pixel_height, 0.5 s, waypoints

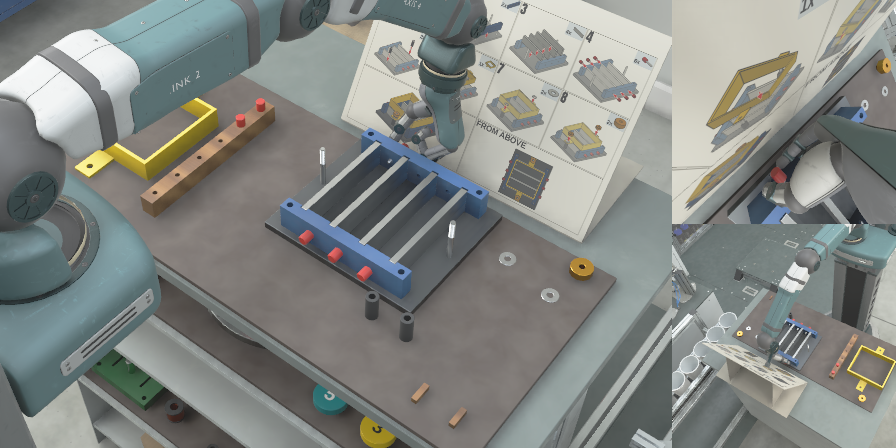R 100 1035 1084, -63 75 20, 58 62 -53, 12, tips 16 28 124, 16 66 125, 6 43 65. Base. Camera 1079, 0 74 67, 100 0 0

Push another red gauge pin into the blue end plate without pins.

R407142054502500498504t499497500i499503500m500502514 B500499500
